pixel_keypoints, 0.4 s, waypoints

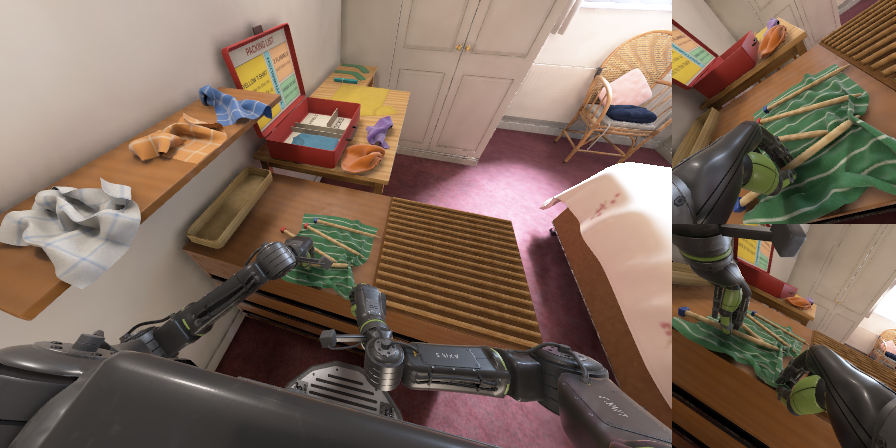R 47 209 613, -21 32 92, 18 -91 36, 0, tips 15 45 122, 21 56 125, 4 56 124, -13 52 122, -28 54 109. L -83 117 685, 7 62 78, -13 78 -61, 7, tips 16 -34 125, 21 -56 126, 4 -55 126, -13 -53 122, -28 -51 110. Base. Head 12 50. Camera 1315, 0 -64 -77

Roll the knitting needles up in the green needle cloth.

R531612500t502510496i500492497m500498499r500500500l500500500 L462522500470558504471551496t500485495i499508497m500504498r500502499l500500500 B500500500 E499500
